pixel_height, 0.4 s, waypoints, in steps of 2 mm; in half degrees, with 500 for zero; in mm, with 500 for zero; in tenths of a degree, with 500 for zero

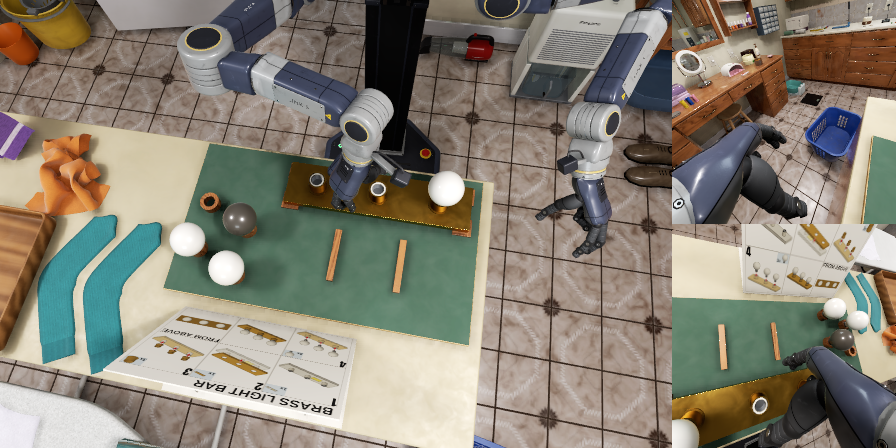R 19 823 366, 37 89 27, -72 45 -53, 96, tips 16 -10 123, 23 102 125, 6 104 125, -10 40 66, -22 39 59. L 421 879 279, -33 90 -28, -64 0 77, 86, tips 15 4 124, 24 -97 125, 7 -97 125, -10 -41 66, -21 -39 59. Base. Camera 1895, -5 94 33, 100 6 0

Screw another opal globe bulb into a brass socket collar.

R301202531499453500500t500500500i500502499m500500500r500500500l500500500 L560232508500500500501t500500500i500500500r500500499l500500499
